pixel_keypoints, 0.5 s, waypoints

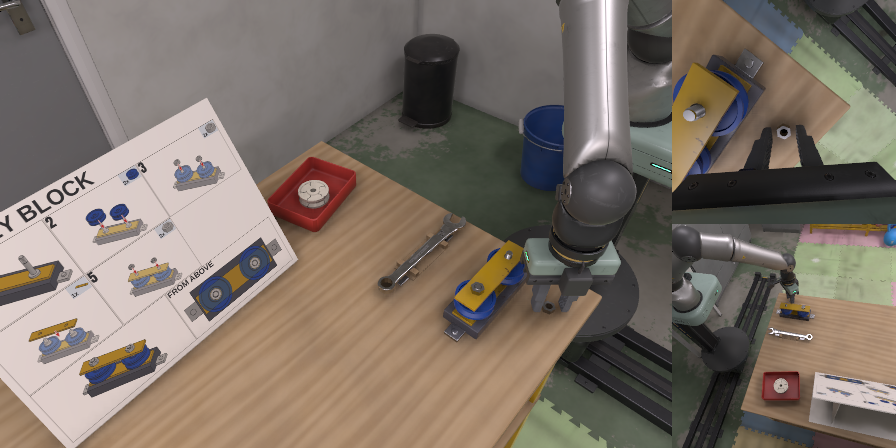R 321 117 751, 6 69 72, 100 -1 -8, 30. Camera 662, -6 -69 -72

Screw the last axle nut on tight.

R733541507700618505722618507
